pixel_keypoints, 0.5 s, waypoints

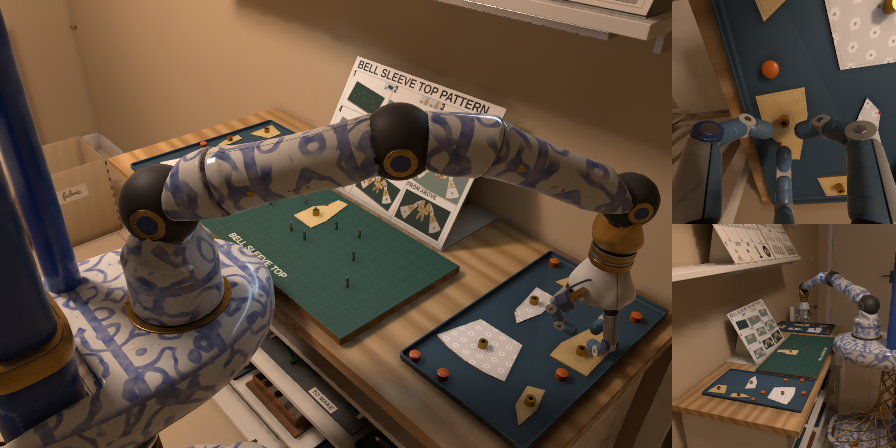R 392 179 920, 0 84 54, -6 -54 84, 26, tips 0 -21 133, 18 11 133, -19 11 133. Base. Camera 693, 0 -83 -55

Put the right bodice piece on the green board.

R759603519748707516736673519t500500500i500500500m499501500 B500500500
